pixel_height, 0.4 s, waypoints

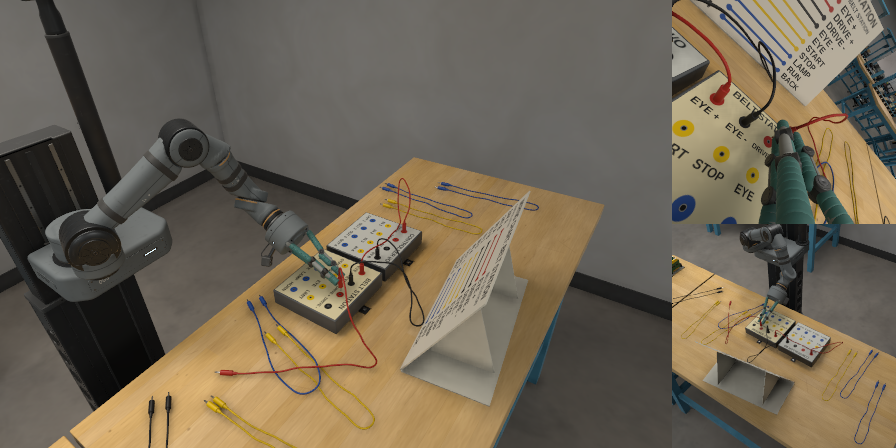R -40 740 857, 71 48 -51, 39 -88 -29, 14. Base. Camera 832, -3 56 83, 100 5 0

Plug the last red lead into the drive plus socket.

R334280086500500504486 B500500500
